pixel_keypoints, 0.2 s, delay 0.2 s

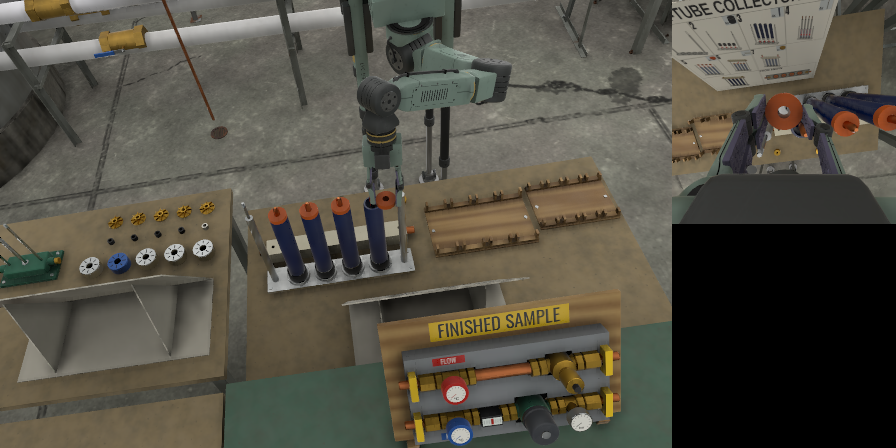R 114 -66 1230, 11 78 61, -99 4 13, 45. Base. Camera 2007, -13 -59 -79

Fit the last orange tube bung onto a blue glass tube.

R529364520545430520521431520 B500500500
